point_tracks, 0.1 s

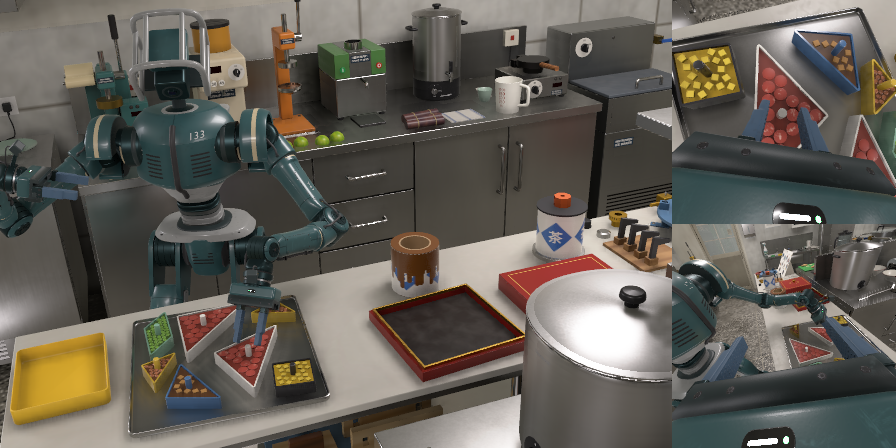R -602 -85 1715, 98 13 16, 11 33 -94, 110. L -200 260 1669, -15 97 -20, -95 -8 29, 40. Base. Camera 1008, -6 -90 -43
0: (22.8, 179.4, 1.696)
1: (82.7, 178.8, 1.776)
2: (70.2, 194.6, 1.654)
10: (255.5, 285.7, 1.693)
11: (234.5, 336.2, 1.678)
12: (258.8, 339.6, 1.660)
base: (0.000, 0.000, 0.000)

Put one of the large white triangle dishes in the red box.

0: (22.7, 179.4, 1.696)
1: (82.6, 178.8, 1.776)
2: (70.2, 194.6, 1.654)
10: (255.5, 292.7, 1.697)
11: (234.5, 343.1, 1.681)
12: (258.8, 346.6, 1.664)
